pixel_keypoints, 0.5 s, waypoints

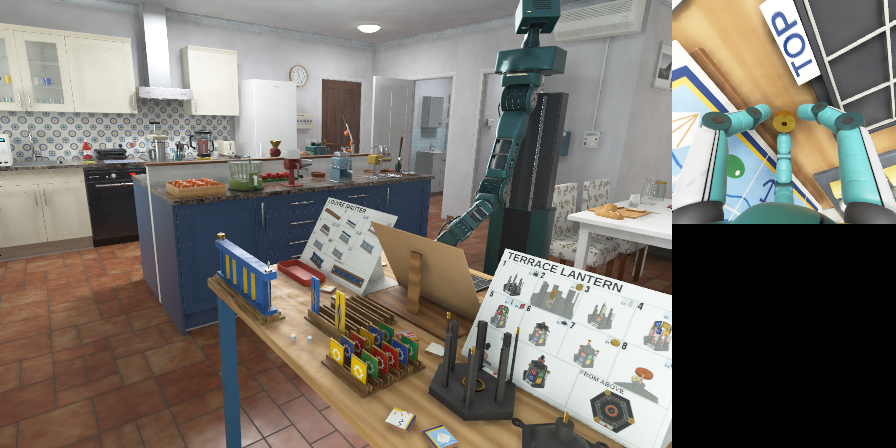R 329 238 1392, -2 97 25, 92 11 -37, 38, tips 0 -27 153, 24 14 152, -24 14 152. Base. Camera 589, 2 -97 -25

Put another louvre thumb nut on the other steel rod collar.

R596553501587600499601603502t500505500i497498500m504498500 B500500500
